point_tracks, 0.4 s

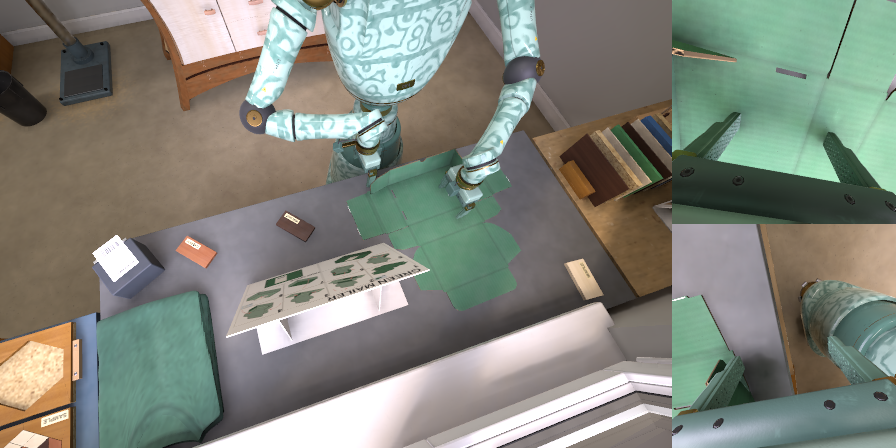R 88 -178 977, 0 37 93, -34 -87 35, 104. L 367 -77 954, 0 37 93, 35 87 -35, 103. Base. Camera 872, 0 -37 -93
0: (365.7, 145.8, 0.866)
1: (369.4, 184.0, 0.955)
2: (355.1, 153.3, 0.999)
10: (465.6, 179.8, 0.842)
11: (459.8, 215.5, 0.933)
12: (441.1, 182.8, 0.975)
base: (0.000, 0.000, 0.000)

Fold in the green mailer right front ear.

0: (375.9, 156.0, 0.853)
1: (378.7, 193.8, 0.942)
2: (363.8, 162.2, 0.986)
10: (464.3, 181.1, 0.850)
11: (458.6, 216.4, 0.941)
12: (440.1, 183.9, 0.983)
